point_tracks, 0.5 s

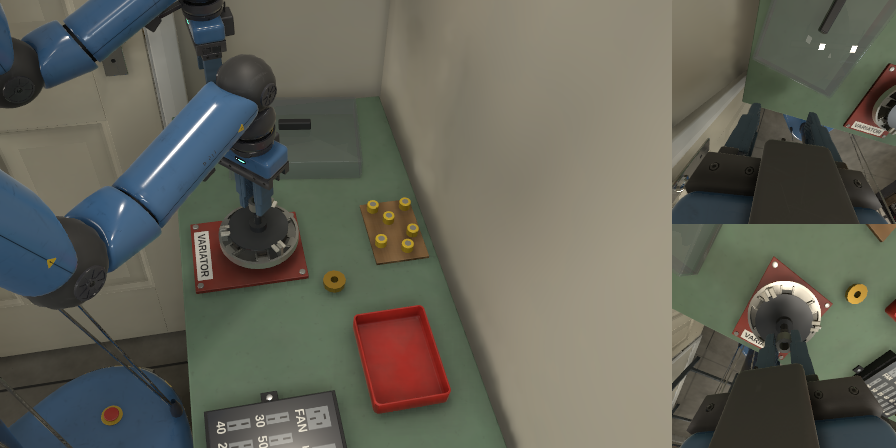R -122 -35 1049, -4 64 77, 83 44 -33, 19. L -216 -259 1184, -3 64 76, 33 73 -60, 60. Base. Camera 908, 3 -64 -76
0: (250.1, 142.4, 0.957)
1: (244.4, 194.2, 1.056)
2: (265.0, 205.4, 1.043)
10: (201.6, 11.1, 1.093)
11: (214.8, 86.7, 1.160)
12: (204.6, 58.8, 1.208)
base: (0.000, 0.000, 0.000)

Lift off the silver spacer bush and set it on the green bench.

0: (235.9, 173.6, 0.941)
1: (236.4, 226.2, 1.037)
2: (247.0, 232.2, 1.030)
10: (201.6, 11.1, 1.092)
11: (214.8, 86.7, 1.160)
12: (204.6, 58.8, 1.208)
